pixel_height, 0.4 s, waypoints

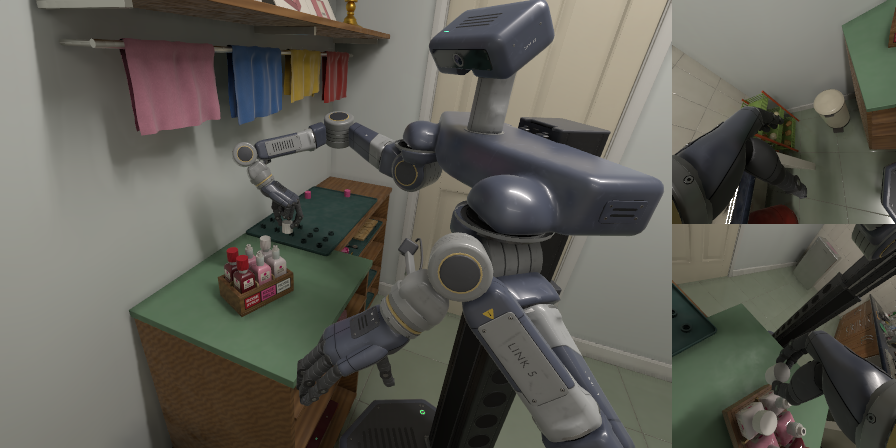R -132 466 923, 0 100 0, 99 0 -15, 23, tips 15 27 124, 24 66 125, 6 65 125, -10 42 56, -22 42 51. L 34 414 327, 0 100 0, 100 0 5, 96, tips 15 12 123, 21 -106 124, 4 -106 125, -13 -107 122, -28 -104 102. Base. Camera 678, 2 45 89, 100 -4 0

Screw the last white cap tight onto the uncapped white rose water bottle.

R274233203499458500485t503525492i498488496m500488495r500500500l501500500 L347380264
